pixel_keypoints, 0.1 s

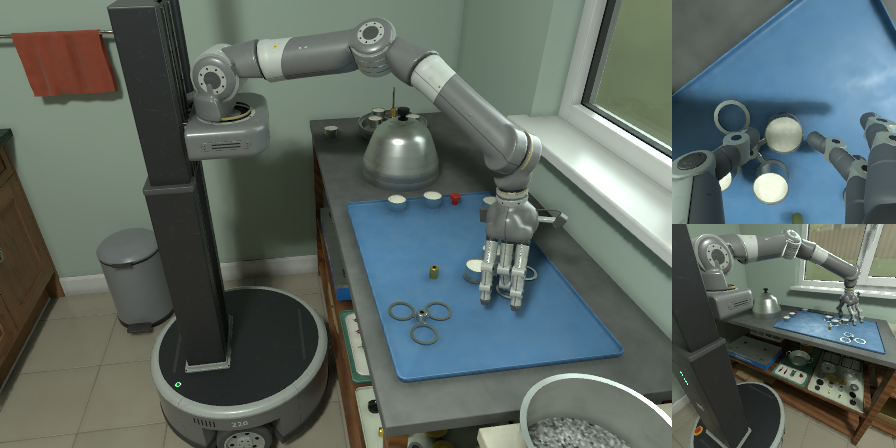R 382 105 1071, 16 87 46, -51 47 -72, 59, tips 0 -43 176, 30 100 174, 0 40 178, -30 99 174. Base. Camera 1508, -2 -84 -54

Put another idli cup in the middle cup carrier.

R675475507680531511669565502t500493500i500517489m500508500r500517490 B500500500
